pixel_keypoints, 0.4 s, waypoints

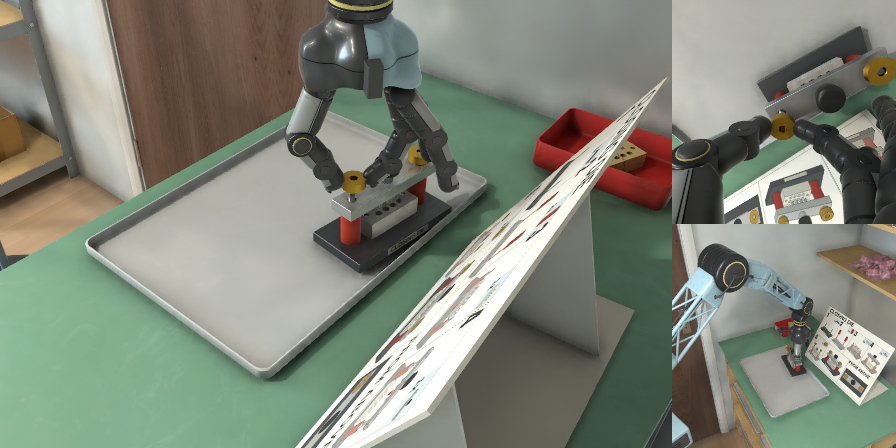R 20 -58 741, -1 78 63, 98 -12 17, 20, tips 0 -24 175, 30 95 177, 0 19 178, -30 95 176. Camera 538, 0 -78 -63

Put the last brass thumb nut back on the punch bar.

R520285516506435516529432513t500513496i500500500m500479491r500500500
